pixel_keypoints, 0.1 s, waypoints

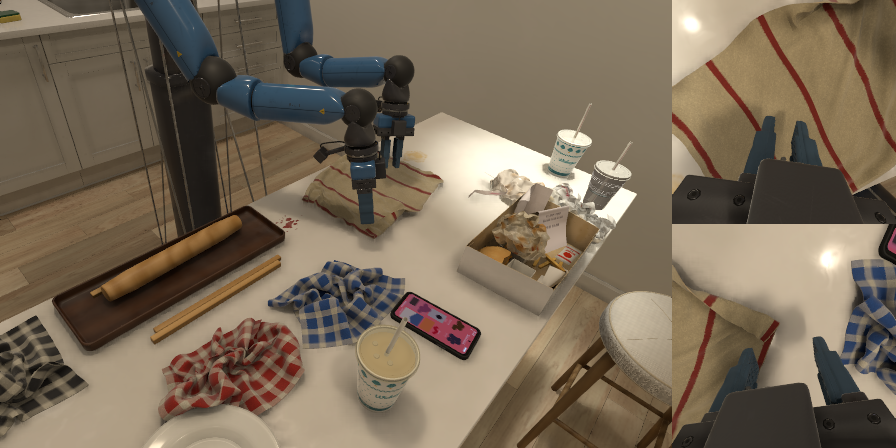R 68 -29 949, 11 87 47, -5 48 -88, 60. L 141 -159 1129, -4 92 39, -97 5 -23, 20. Base. Camera 1560, 9 -77 -63

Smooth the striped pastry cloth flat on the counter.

R524401501526468500533491500 L546338498535408494549409490 B500499500
